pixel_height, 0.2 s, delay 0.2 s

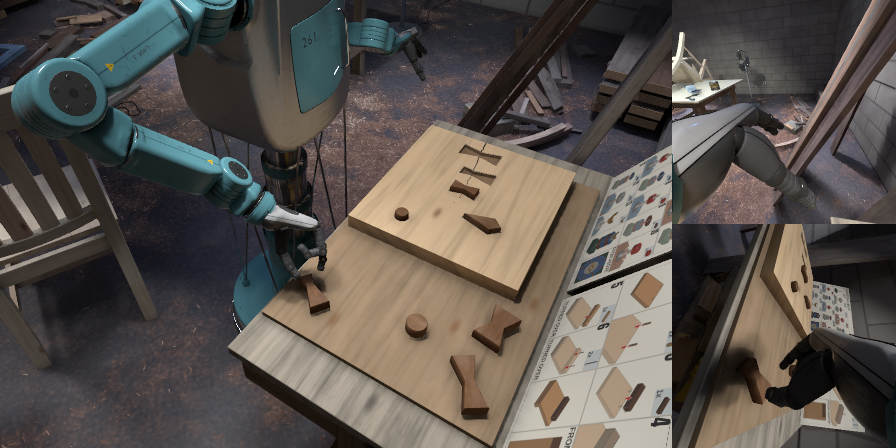R -57 714 601, 22 83 -52, 92 0 39, 21, tips 15 22 124, 15 72 125, 6 44 74. L 236 648 1284, 64 77 3, -11 12 -99, 96, tips 15 12 123, 21 -106 124, 4 -106 125. Base. Camera 793, 0 70 71, 100 1 0

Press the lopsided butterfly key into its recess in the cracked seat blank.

R307268077499500500501t500500500i500500500m500500500 B500500500
